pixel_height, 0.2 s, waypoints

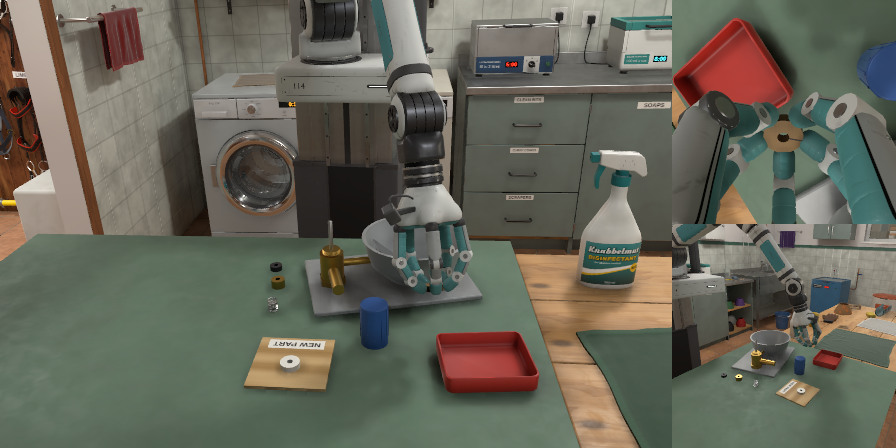R 130 458 782, 7 94 -33, 3 32 95, 24, tips 0 -20 146, 19 -6 146, 12 16 146, -12 17 146, -19 -7 146. Base. Camera 568, -2 41 91, 100 4 0

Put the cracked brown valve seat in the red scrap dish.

R459307087499496499485t500508496i489502494m493491494r506490495l511504495
